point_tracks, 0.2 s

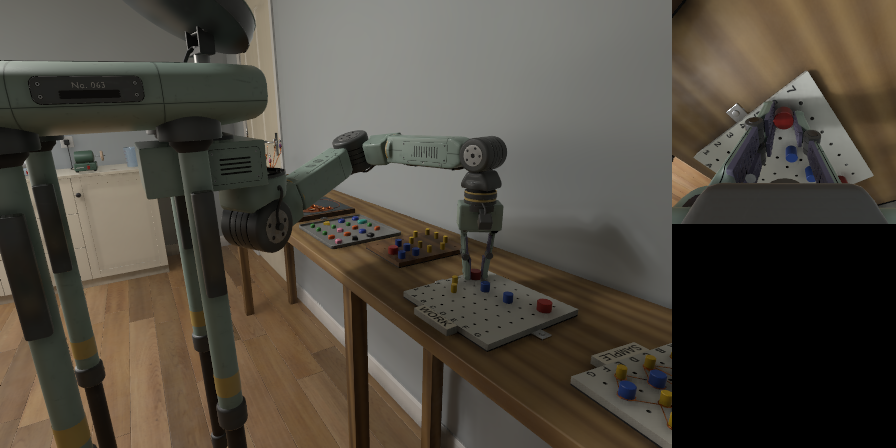R 301 97 869, 3 96 28, 98 2 -19, 23. Base. Camera 383, -4 -96 -28
0: (478.1, 214.0, 0.836)
1: (464.1, 267.4, 0.873)
2: (485.1, 268.2, 0.865)
base: (0.000, 0.000, 0.000)

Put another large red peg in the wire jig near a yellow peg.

0: (478.1, 214.4, 0.836)
1: (461.7, 267.6, 0.874)
2: (487.6, 268.7, 0.864)
